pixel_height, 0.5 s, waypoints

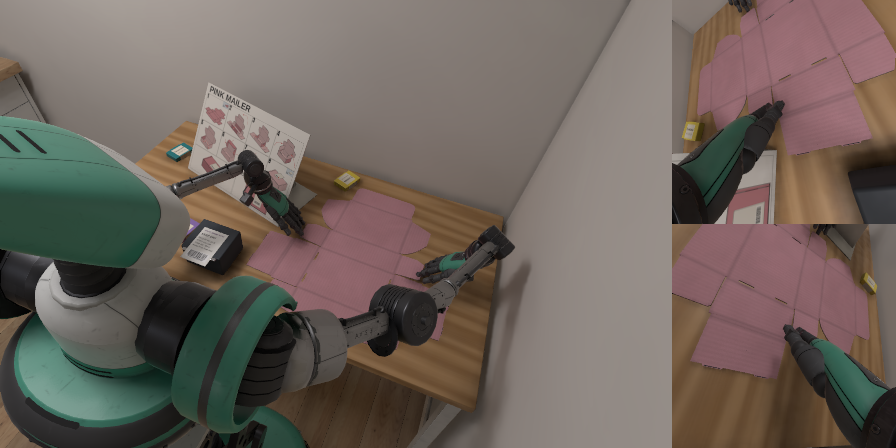R 369 897 584, 25 94 -22, -72 33 61, 26, tips 56 103 74, 27 145 95, 3 143 111, -17 145 97, -40 124 84. L -148 898 792, -33 94 3, -94 -33 7, 26, tips 55 -104 75, 27 -145 95, 1 -144 110, -17 -145 97, -40 -124 84. Base. Camera 937, 5 74 67, 100 -6 0

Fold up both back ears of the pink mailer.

R438280063512499515506t501500500i500500500m505514486r500499500l500500500 L276223063498501480507t500500500i500500500m506486486r500501501l500500500 B500500500
